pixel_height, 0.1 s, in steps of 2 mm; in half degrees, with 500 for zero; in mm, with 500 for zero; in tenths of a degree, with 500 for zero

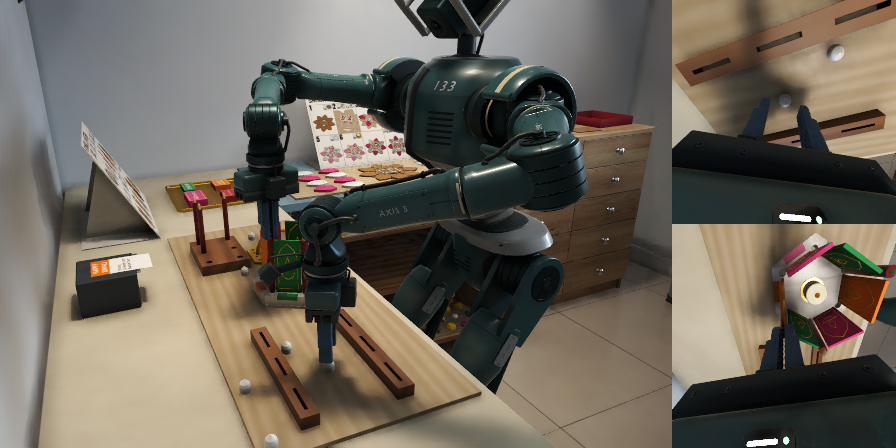R -131 356 946, -1 100 0, 83 1 56, 5. L -19 461 717, 1 100 0, 10 0 99, 38. Base. Camera 1294, 0 34 94, 100 1 0

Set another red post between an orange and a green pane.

R268232469500500499511 L327345417500500500500
